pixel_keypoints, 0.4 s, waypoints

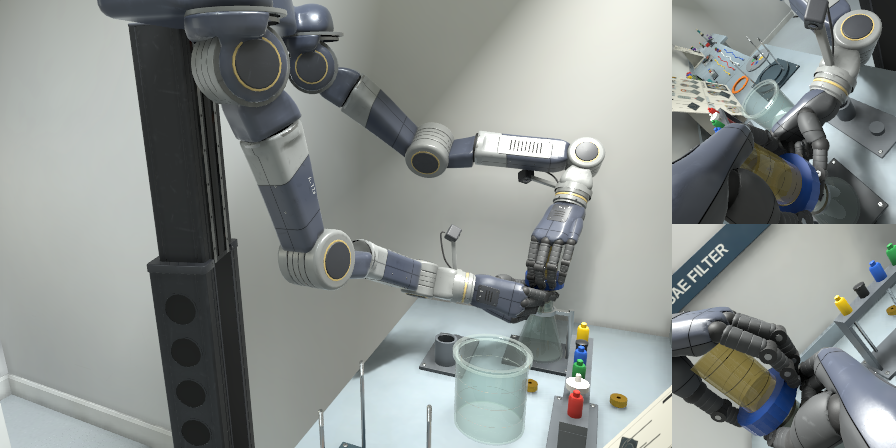R 398 127 1004, 92 4 40, 38 24 -89, 19, tips 15 23 125, 14 70 125, 6 45 63, -10 42 56, -22 42 51. L 397 97 998, 4 96 28, 68 -23 70, 61, tips 20 -10 124, 20 -87 125, 3 -87 125, -13 -80 121, -28 -82 109. Base. Camera 555, -4 -96 -28

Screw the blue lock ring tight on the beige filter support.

R655601496695592501713604496t500496500i500503500m500500501r500499502l501499501 L711486501712569496698584506t488474496i501518499m501510499r500504500 B500500500
